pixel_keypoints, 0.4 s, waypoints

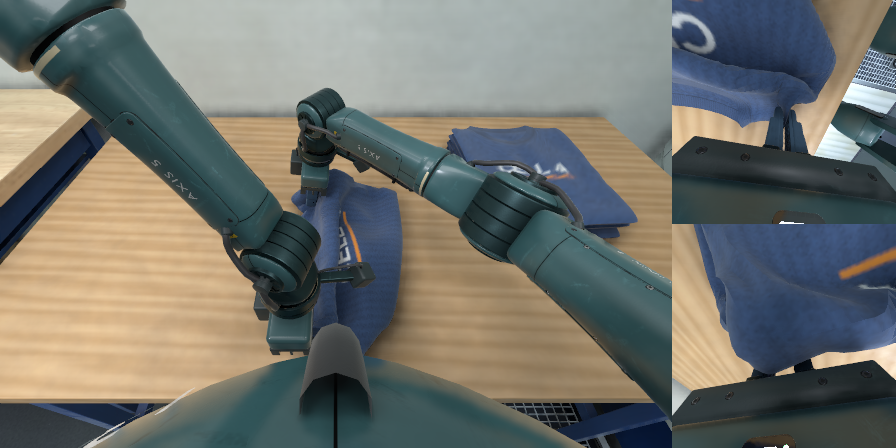R -51 -60 653, -14 52 84, -1 85 -53, 20. L -52 158 456, 0 63 77, 0 77 -63, 5. Base. Head 0 48. Camera 1281, 0 -67 -74

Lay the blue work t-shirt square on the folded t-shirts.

R466385485467436492466463485 L455602501463669504465648497 B500500500
